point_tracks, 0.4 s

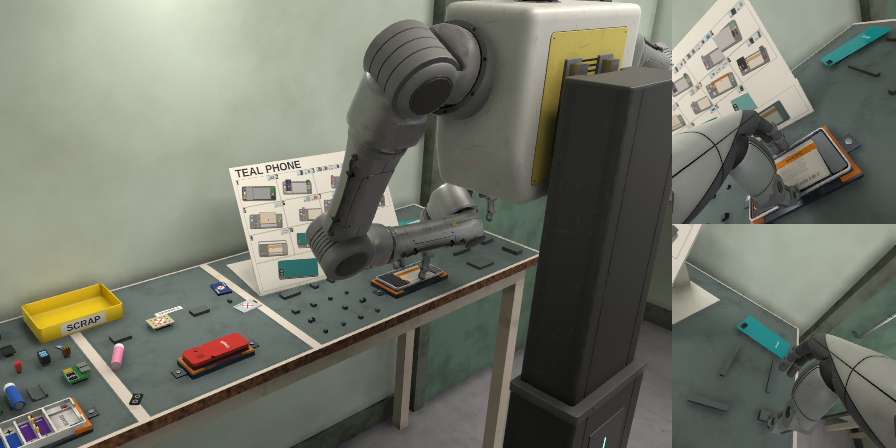R 385 -34 1740, -1 93 36, -45 -33 83, 63, tips 12 11 134, 26 91 136, 7 91 136, -11 43 72. L 179 105 1536, -4 92 38, 68 30 -67, 56, tips 13 -15 134, 25 -85 135, 7 -88 135, -11 -46 61. Base. Camera 697, 2 -93 -37
0: (481.6, 167.8, 1.697)
1: (487.3, 215.5, 1.706)
2: (467.7, 205.9, 1.775)
3: (0.012, 0.011, 0.134)
4: (0.026, 0.091, 0.136)
5: (0.007, 0.091, 0.136)
6: (-0.011, 0.043, 0.072)
10: (414.1, 220.4, 1.491)
11: (422.2, 272.6, 1.511)
12: (398.0, 261.6, 1.562)
13: (0.013, -0.015, 0.134)
14: (0.025, -0.085, 0.135)
15: (0.007, -0.088, 0.135)
16: (-0.011, -0.046, 0.061)
base: (0.000, 0.000, 0.000)

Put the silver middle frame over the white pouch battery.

0: (481.6, 167.8, 1.697)
1: (487.3, 215.5, 1.705)
2: (467.7, 205.8, 1.775)
10: (412.6, 215.1, 1.483)
11: (421.3, 267.6, 1.503)
12: (396.9, 257.0, 1.554)
13: (0.012, -0.015, 0.134)
14: (0.025, -0.087, 0.135)
15: (0.007, -0.086, 0.135)
16: (-0.011, -0.043, 0.070)
